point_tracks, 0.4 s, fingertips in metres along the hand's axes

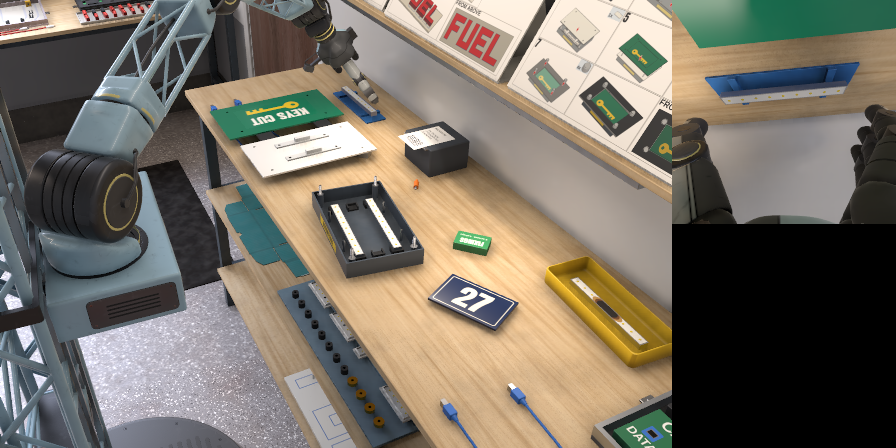R 67 -401 1948, 52 53 67, -32 -61 73, 152, tips 0 -110 164, 30 109 166, 0 109 166, -30 108 166. Camera 869, -2 -82 -57
0: (337.0, 49.7, 1.868)
1: (370.0, 94.3, 1.886)
2: (348.8, 66.0, 2.011)
3 thumb: (0.000, -0.110, 0.164)
4 index: (0.030, 0.109, 0.166)
5 middle: (0.000, 0.109, 0.166)
6 ring: (-0.030, 0.108, 0.166)

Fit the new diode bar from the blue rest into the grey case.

0: (339.9, 58.2, 1.883)
1: (370.6, 103.9, 1.900)
2: (349.6, 75.5, 2.026)
3 thumb: (0.000, -0.111, 0.164)
